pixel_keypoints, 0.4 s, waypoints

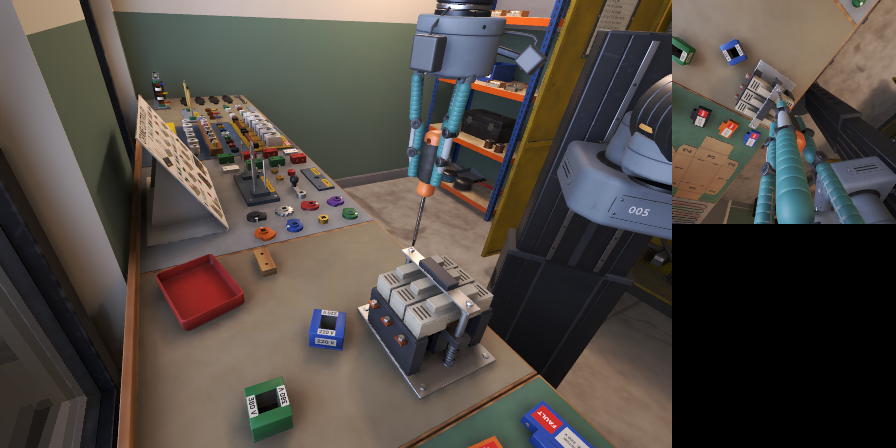R 142 -83 500, -3 82 57, -24 -56 80, 31. Base. Camera 1345, 4 -84 -54

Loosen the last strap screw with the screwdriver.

R606292507585424516597412486 B500500500
